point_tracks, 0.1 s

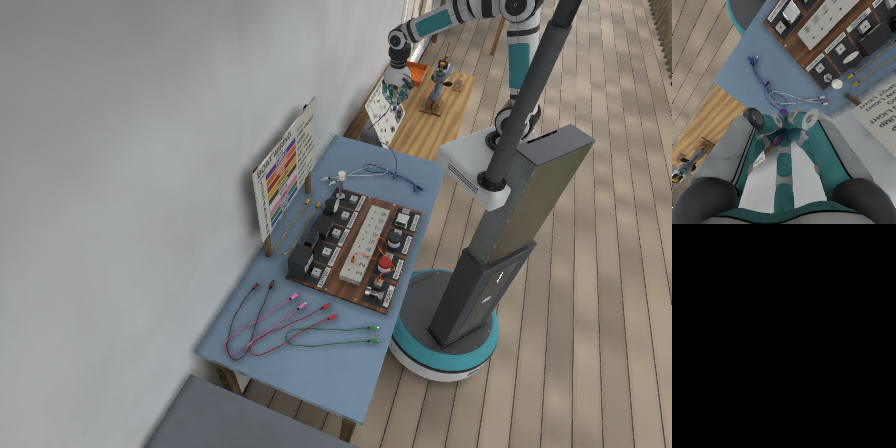R 230 -473 1616, 3 68 74, -86 -36 36, 1, tips 0 -8 144, 8 -3 144, 5 7 145, -5 8 145, -9 -3 145. Base. Camera 2196, 4 -65 -76
0: (396.7, 72.0, 1.528)
1: (396.7, 101.9, 1.612)
2: (391.7, 100.5, 1.620)
3: (0.000, -0.008, 0.144)
4: (0.008, -0.003, 0.144)
5: (0.005, 0.007, 0.145)
6: (-0.005, 0.008, 0.145)
7: (-0.009, -0.003, 0.145)
base: (0.000, 0.000, 0.000)

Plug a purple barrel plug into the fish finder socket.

0: (386.8, 89.5, 1.544)
1: (392.4, 117.6, 1.627)
2: (382.4, 116.4, 1.639)
3: (0.000, 0.012, 0.129)
4: (-0.020, 0.007, 0.119)
5: (-0.013, -0.018, 0.119)
6: (0.013, -0.017, 0.119)
7: (0.021, 0.007, 0.119)
